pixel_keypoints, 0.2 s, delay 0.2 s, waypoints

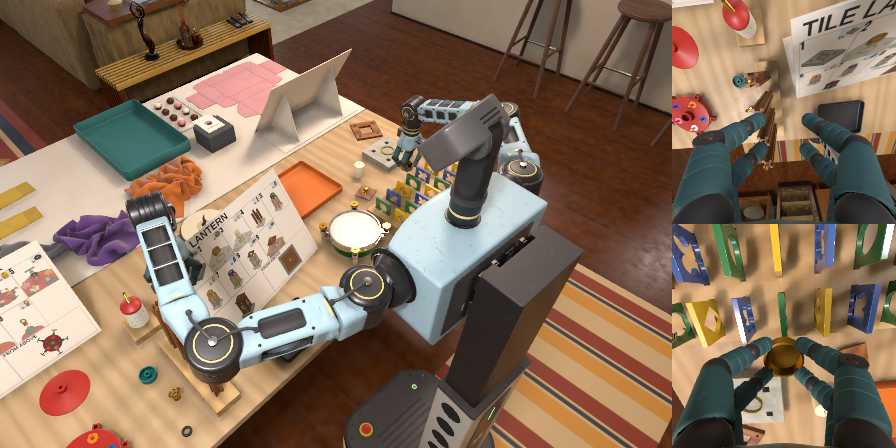R 247 -210 1650, 1 68 73, -75 49 -45, 22, tips 19 -19 130, 19 19 130, -19 19 130, -19 -20 131. L -354 129 1063, 1 69 72, 77 -47 44, 36, tips 19 26 131, 19 -26 131, -19 -26 131, -19 26 131. Base. Camera 1157, -1 -69 -72

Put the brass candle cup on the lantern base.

R572366503571407500565411504t499510497i500482494m501482493r501518493 L327532505353574506329595503t500501500i500500500m500500500r500500500 B539458520
